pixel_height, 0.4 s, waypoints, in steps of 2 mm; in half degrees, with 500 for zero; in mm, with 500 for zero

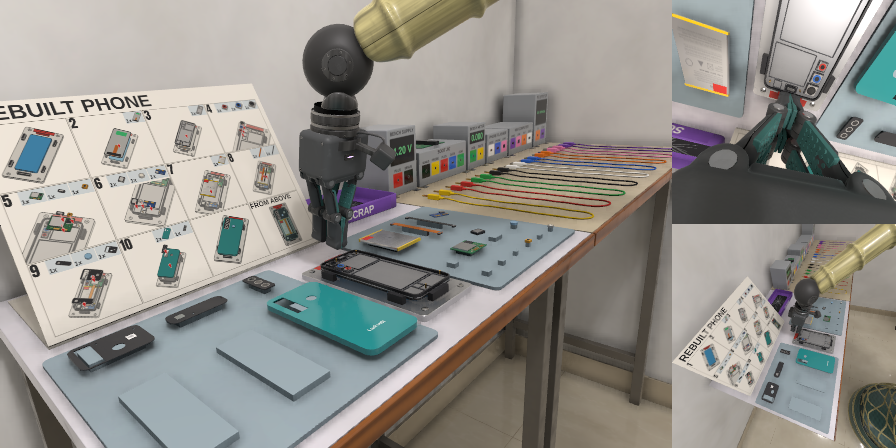R -24 206 635, -12 98 12, -70 0 -71, 0. Camera 1140, -2 29 96, 100 7 0

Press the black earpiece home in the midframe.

R329234465
